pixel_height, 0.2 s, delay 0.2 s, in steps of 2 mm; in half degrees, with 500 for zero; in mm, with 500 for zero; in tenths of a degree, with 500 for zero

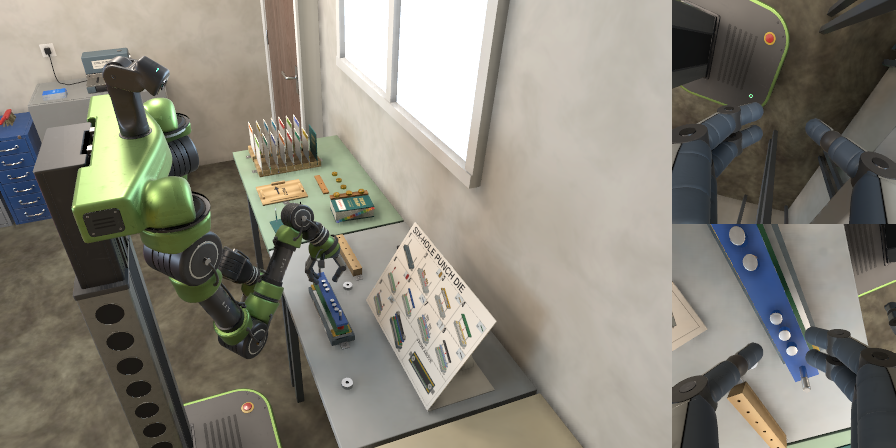R -56 1008 1162, -1 100 1, -100 -1 0, 38, tips 0 -28 145, 12 27 147, -12 27 147. L -267 1138 1156, 0 100 0, 81 0 59, 38, tips 0 28 146, 12 -27 147, -12 -27 147. Base. Camera 1935, -1 57 82, 100 2 0

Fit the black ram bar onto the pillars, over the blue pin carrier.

R338279481500509500500t500500500i500500500m500500500 L266292420500503500506t500503500i500497500m500497500 B500500500
